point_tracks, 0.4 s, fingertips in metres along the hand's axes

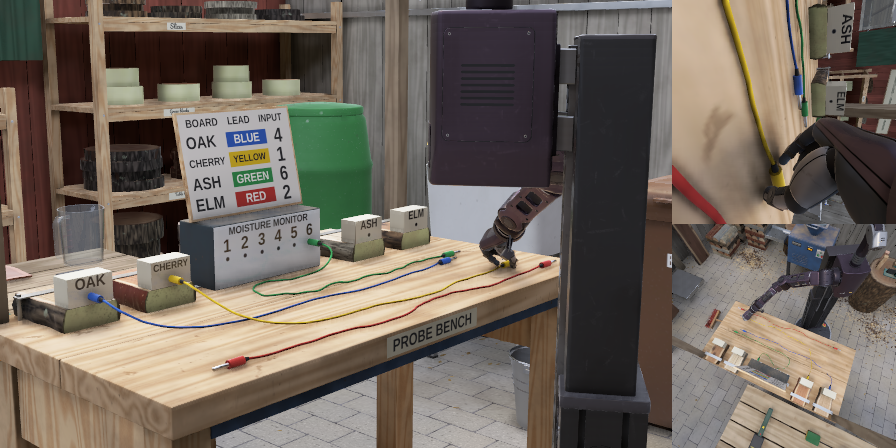R 366 85 2042, 46 64 62, -74 -12 67, 16, tips 12 19 105, 13 60 105, 6 36 62, -8 33 56, -18 32 50. Base. Camera 478, 0 -98 -19
0: (483.4, 227.0, 1.968)
1: (510.3, 263.2, 2.030)
2: (496.2, 260.7, 2.054)
3 thumb: (0.012, 0.019, 0.105)
4 index: (0.013, 0.060, 0.105)
5 middle: (0.006, 0.036, 0.062)
6 ring: (-0.008, 0.033, 0.056)
7 little: (-0.018, 0.032, 0.050)
base: (0.000, 0.000, 0.000)

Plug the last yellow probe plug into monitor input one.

0: (483.5, 227.3, 1.968)
1: (508.2, 263.2, 2.034)
2: (498.4, 261.4, 2.051)
3 thumb: (0.012, 0.028, 0.105)
4 index: (0.013, 0.052, 0.105)
7 little: (-0.018, 0.033, 0.049)
